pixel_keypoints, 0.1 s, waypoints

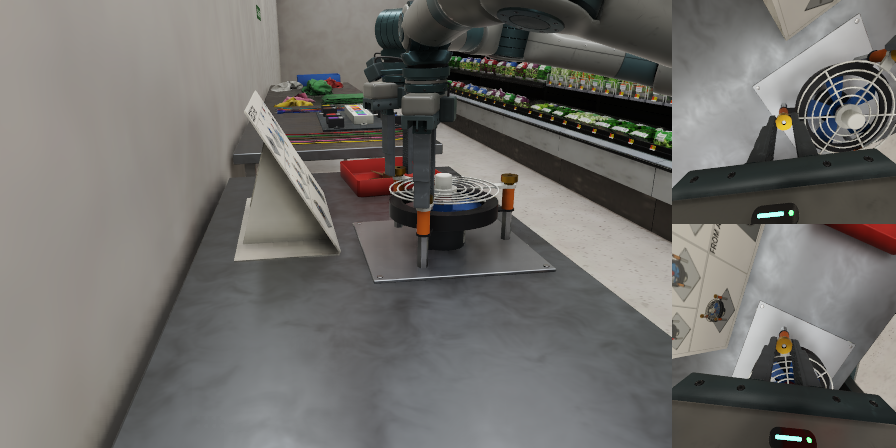R 124 -110 1077, 3 95 32, 93 -14 33, 27. L 141 -43 878, 3 95 32, 33 -31 89, 27. Camera 1189, -3 -95 -32

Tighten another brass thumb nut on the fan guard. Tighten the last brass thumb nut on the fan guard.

R561323500557414513566417487 L588346499592457477580459522
